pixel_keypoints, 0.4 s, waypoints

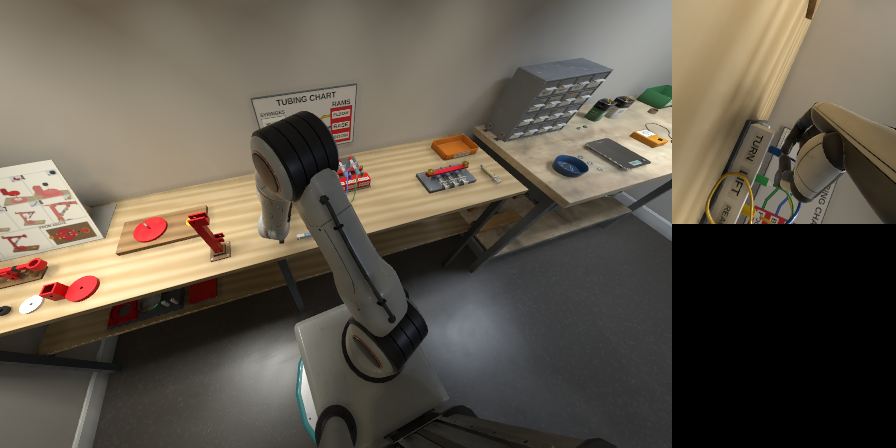R -207 -162 933, 42 -53 74, -90 -36 25, 0, tips 23 55 154, 26 77 156, 9 62 90, -14 59 81, -31 59 73. Base. Camera 1589, 0 -59 -81

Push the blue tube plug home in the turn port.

R432463508453445507449443507t504511495i502489494m500501500r499501500l501500500 B500500500
